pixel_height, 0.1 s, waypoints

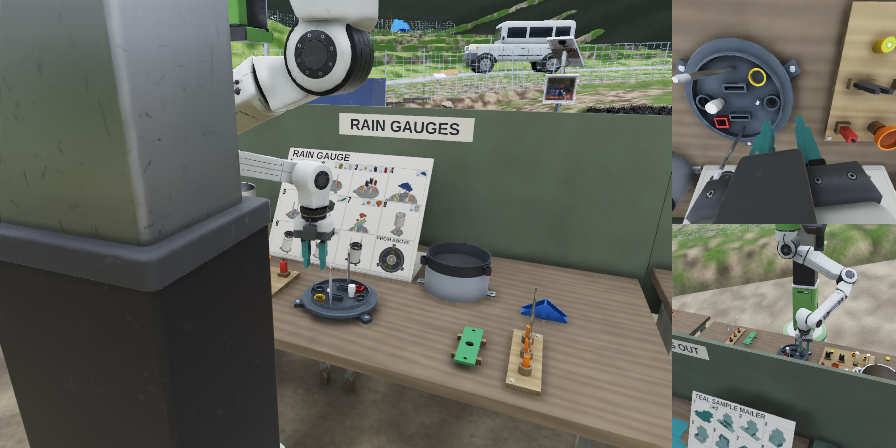R -55 468 1049, 0 100 0, -97 0 24, 31. Base. Camera 548, 0 33 95, 100 0 0

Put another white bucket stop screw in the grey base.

R297257080500448500500 B500500500
